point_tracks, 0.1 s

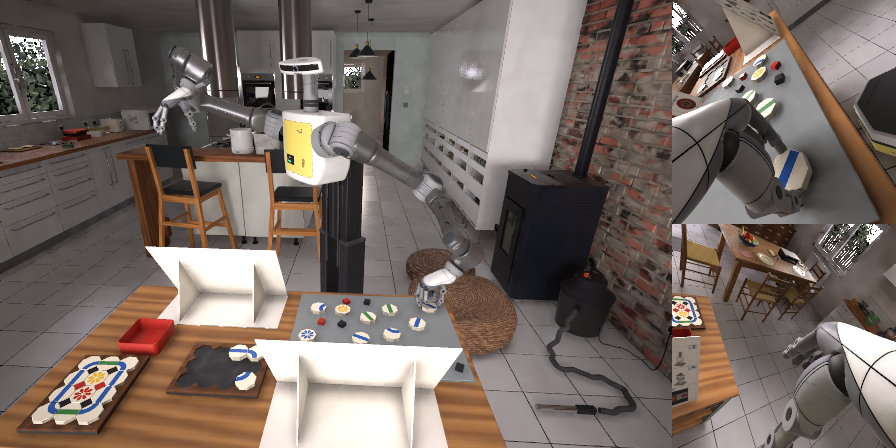R -573 -343 1299, -1 93 37, -80 22 -56, 104, tips 9 -10 133, 25 112 135, 7 113 135, -11 113 131. L 328 283 1271, -3 93 37, 99 -1 10, 31, tips 13 -17 134, 16 -81 135, 7 -47 78, -11 -44 69. Base. Camera 1609, 1 -93 -37
0: (171.8, 93.3, 1.254)
1: (194.6, 127.3, 1.333)
2: (159.0, 129.7, 1.264)
3: (0.009, -0.010, 0.133)
4: (0.025, 0.112, 0.135)
5: (0.007, 0.113, 0.135)
6: (-0.011, 0.113, 0.131)
10: (431.6, 273.1, 1.227)
11: (434.4, 302.4, 1.274)
12: (420.4, 302.9, 1.268)
13: (0.013, -0.017, 0.134)
14: (0.016, -0.081, 0.135)
15: (0.007, -0.047, 0.078)
16: (-0.011, -0.044, 0.069)
base: (0.000, 0.000, 0.000)

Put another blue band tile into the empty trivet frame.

0: (171.7, 93.4, 1.254)
1: (194.5, 127.3, 1.333)
2: (158.9, 129.8, 1.264)
10: (430.9, 268.8, 1.217)
11: (431.5, 298.5, 1.264)
12: (421.8, 299.0, 1.260)
13: (0.014, -0.026, 0.133)
14: (0.017, -0.074, 0.134)
15: (0.007, -0.047, 0.075)
16: (-0.011, -0.044, 0.067)
